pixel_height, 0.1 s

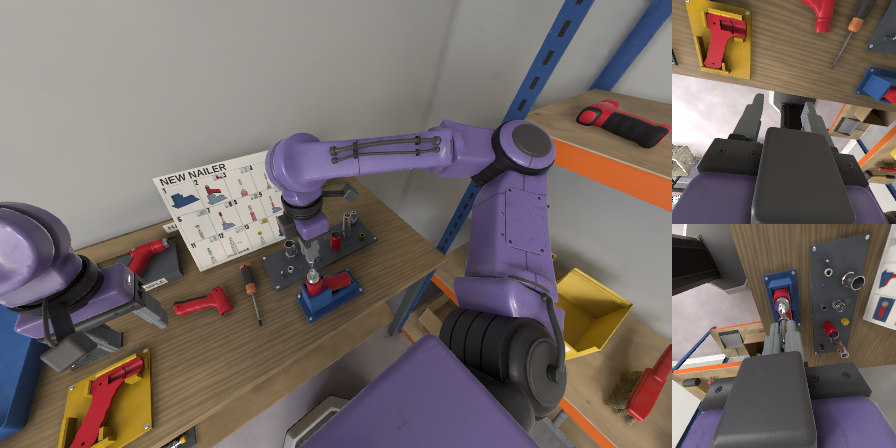R -56 384 291, 0 100 0, -53 0 85, 10. L -315 369 127, -2 100 1, 85 1 52, 56. Base. Head -34 46. Camera 621, 0 72 69, 100 0 0

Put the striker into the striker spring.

R309251235499500500490 L136327252 B500500500 E500500
